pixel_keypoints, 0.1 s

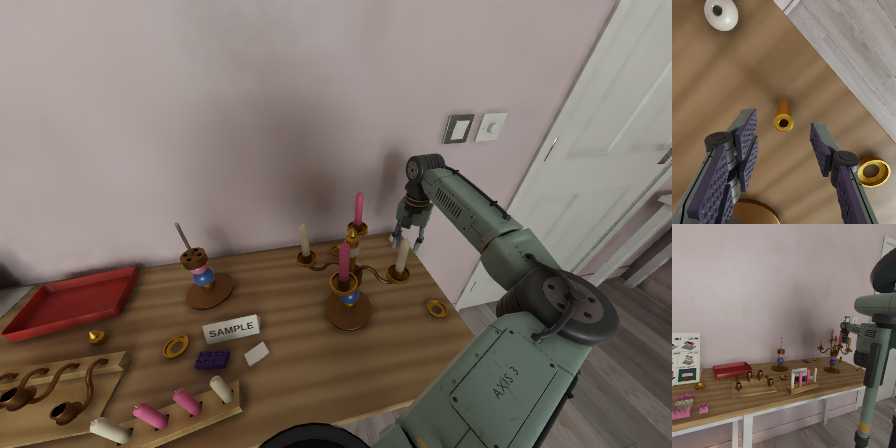R 218 61 696, 0 80 60, 85 32 -43, 47. Base. Camera 562, 0 -80 -59

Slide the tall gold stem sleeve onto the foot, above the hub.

R576487514559529507577538516 B500500500
